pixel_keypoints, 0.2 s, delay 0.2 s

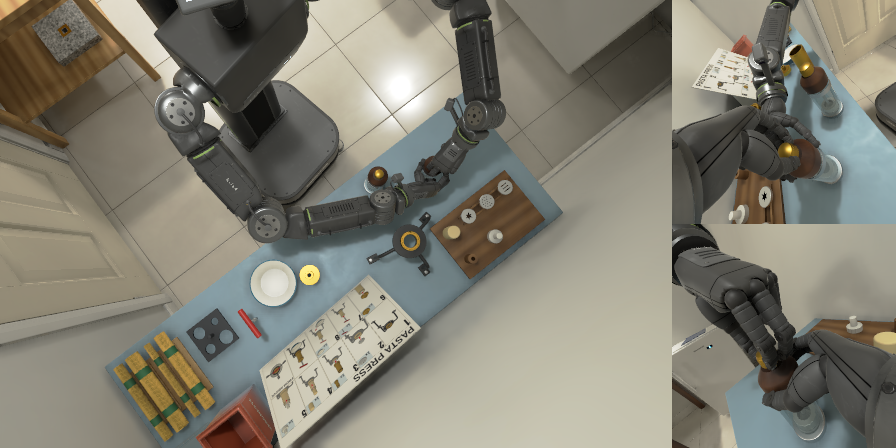R 266 -157 1148, 32 -81 49, 94 35 -3, 46, tips 14 10 104, 21 68 105, 6 69 105, -8 37 47, -19 35 42. L 265 -162 1109, 2 6 100, 60 -80 4, 16, tips 15 -25 104, 20 -53 104, 5 -54 105, -8 -35 48, -18 -34 43. Base. Camera 1255, 0 -9 -100

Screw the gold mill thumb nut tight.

R586464503586409502604418503t497521496i499490499m499489499r500500500l500500500 L610390500602404500595411500t498481493i499509497m500511496r500500500l500500500 B500500500
